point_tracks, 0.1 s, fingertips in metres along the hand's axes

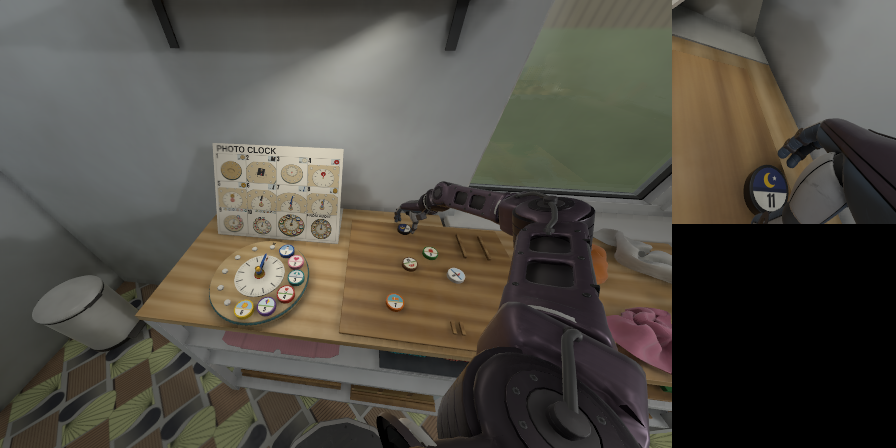R 237 2 768, 1 74 67, -52 -57 64, 56, tips 13 5 105, 20 75 106, 5 73 105, -8 33 55, -18 33 50. Base. Camera 554, 0 -74 -67
0: (412.0, 194.8, 0.687)
1: (412.3, 230.3, 0.744)
2: (396.6, 217.5, 0.792)
3 thumb: (0.013, 0.005, 0.105)
4 index: (0.020, 0.075, 0.106)
5 middle: (0.005, 0.073, 0.105)
6 ring: (-0.008, 0.033, 0.055)
7 little: (-0.018, 0.033, 0.050)
base: (0.000, 0.000, 0.000)

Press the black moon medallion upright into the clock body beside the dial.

0: (411.0, 198.5, 0.697)
1: (410.6, 232.6, 0.755)
2: (396.5, 221.0, 0.799)
3 thumb: (0.013, 0.009, 0.105)
4 index: (0.020, 0.072, 0.106)
5 middle: (0.005, 0.068, 0.105)
